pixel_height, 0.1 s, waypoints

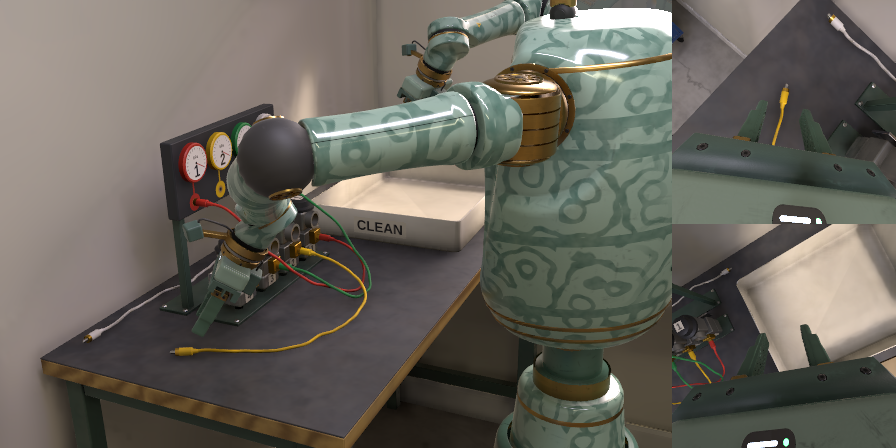R 133 390 1640, -36 88 31, 66 0 75, 45. L -231 565 1134, -53 85 -2, -4 -1 100, 46. Camera 628, -1 34 94, 100 4 0

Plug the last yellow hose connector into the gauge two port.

R406126237 L198326050500500500500
